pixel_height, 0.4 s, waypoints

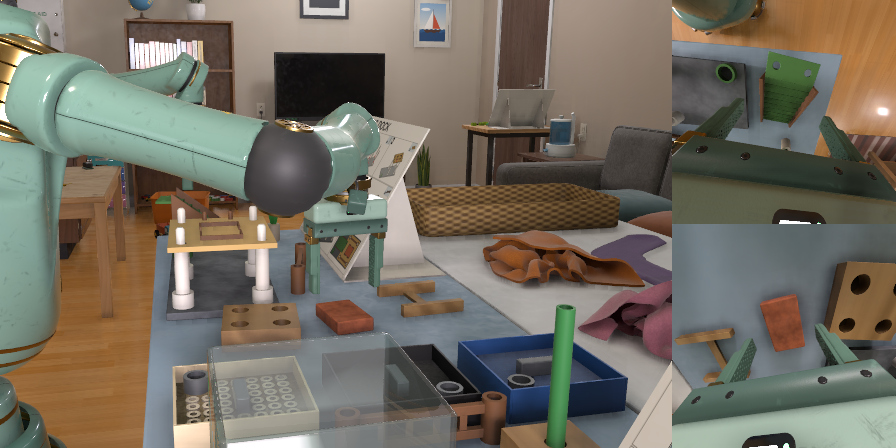R 14 296 967, -1 100 1, -92 0 -38, 83. L -296 218 1418, 1 100 0, -8 0 100, 106. Base. Camera 360, 0 21 98, 100 0 0

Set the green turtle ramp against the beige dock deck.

R343283060500500499500 L192216063500500501500 B500500500
